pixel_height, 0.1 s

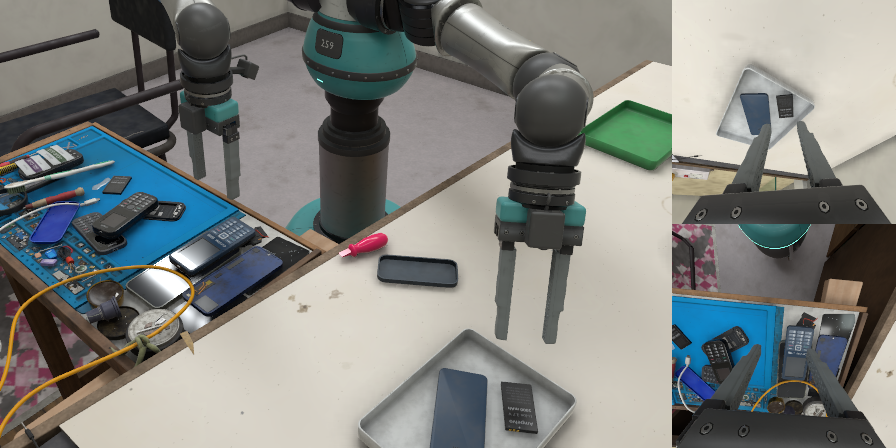R -183 503 759, -5 100 -1, 76 3 -65, 66. L 200 479 437, -4 90 -43, 99 -1 -13, 38. Camera 606, 0 61 79, 100 0 0

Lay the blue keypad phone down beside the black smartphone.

R211166118500500500500 L523308142500500500500
